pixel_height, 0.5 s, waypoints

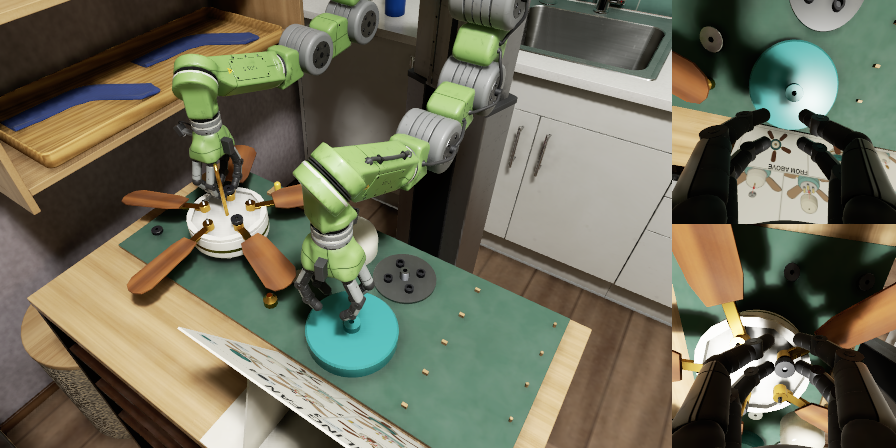R -269 677 834, 0 100 0, 46 0 89, 20, tips 19 -18 146, 18 18 146, -18 20 147, -18 -20 146. L -20 647 495, 0 100 0, 92 0 -40, 31, tips 19 23 146, 18 -24 147, -18 -23 146, -18 24 147. Base. Camera 786, -2 69 72, 100 3 0

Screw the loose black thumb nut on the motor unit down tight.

R227182109500608500480t500525487i500465480m500463479r500536480 L334299139500500500501i500500500m500500500r500500499 B500500500
